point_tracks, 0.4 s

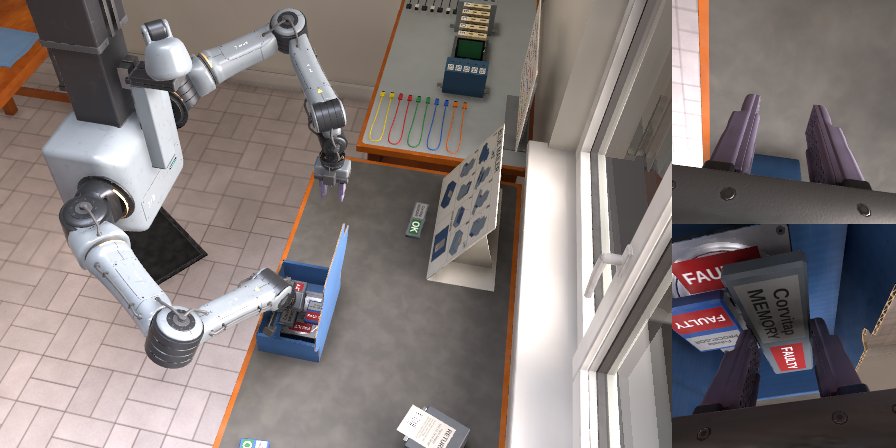R -117 209 1812, 11 21 97, -97 -17 15, 43. L -9 -85 1942, 0 67 74, 97 17 -15, 40. Base. Camera 2310, 0 -67 -74
0: (282.8, 296.8, 1.695)
1: (302.5, 303.8, 1.807)
2: (279.7, 299.4, 1.817)
10: (331.5, 162.3, 1.853)
11: (341.9, 194.9, 1.937)
12: (321.5, 191.5, 1.947)
base: (0.000, 0.000, 0.000)

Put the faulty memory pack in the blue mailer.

0: (283.3, 301.6, 1.712)
1: (305.4, 309.0, 1.822)
2: (278.2, 303.8, 1.834)
10: (331.5, 162.4, 1.853)
11: (342.0, 195.0, 1.937)
12: (321.6, 191.6, 1.946)
